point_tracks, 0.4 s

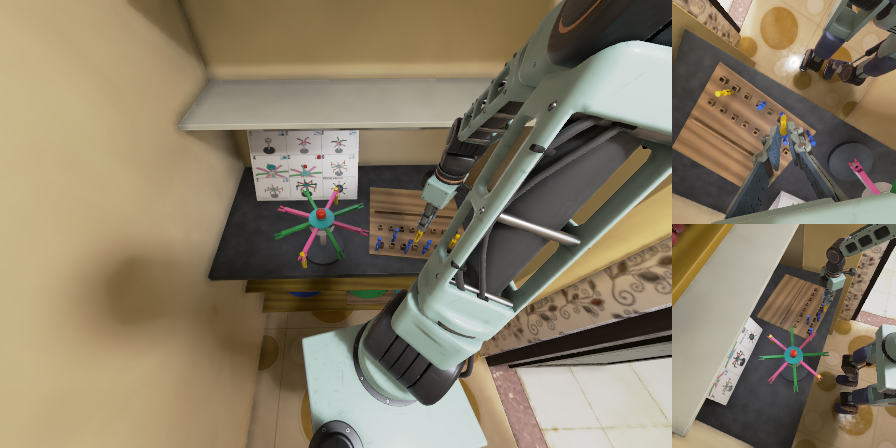R 262 -2 674, 0 60 80, -69 58 -43, 13. Camera 752, 0 -60 -80
0: (438.4, 193.6, 0.578)
1: (426.7, 219.0, 0.681)
2: (420.9, 225.4, 0.667)

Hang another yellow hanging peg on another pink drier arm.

0: (396.4, 192.0, 0.565)
1: (388.4, 218.0, 0.669)
2: (385.5, 225.1, 0.653)
